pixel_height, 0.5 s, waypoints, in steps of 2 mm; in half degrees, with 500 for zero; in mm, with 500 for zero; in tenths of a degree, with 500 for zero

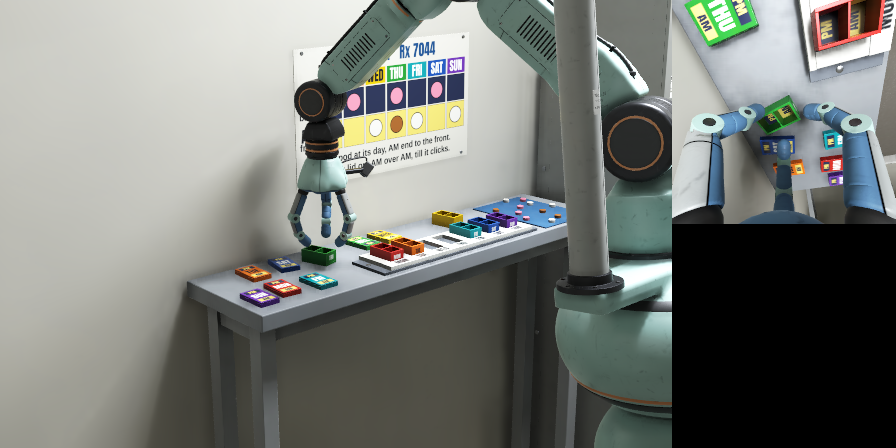R -31 515 1714, 0 100 1, -9 1 -100, 51, tips 0 -33 146, 29 17 146, -29 17 146. Base. Camera 1416, 0 28 96, 100 2 0

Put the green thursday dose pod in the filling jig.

R322248438500500501499t500500500i500500500m500500500 B500500500
